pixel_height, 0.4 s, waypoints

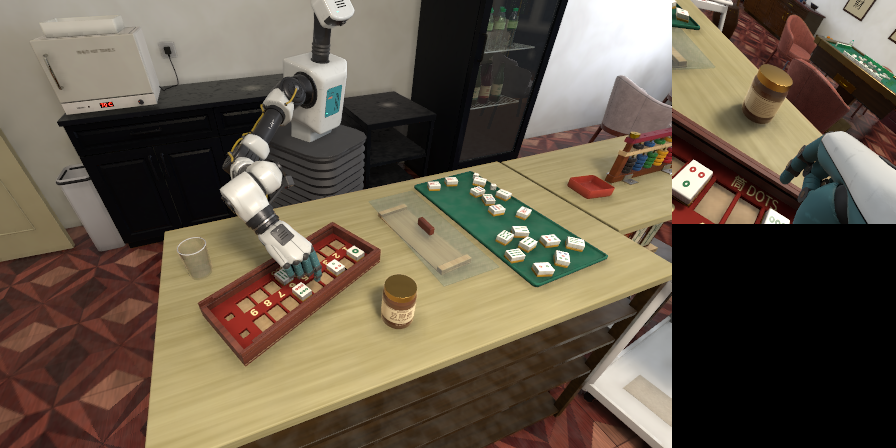R -79 537 543, 19 98 5, 74 -11 -67, 28, tips 15 16 125, 16 76 126, 6 43 71, -10 41 61, -22 40 55. Base. Camera 611, -2 60 80, 100 3 0

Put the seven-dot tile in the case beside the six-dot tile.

R362246083489475503499t500501500i500500500m500500503r500500504l501500503 B500500500
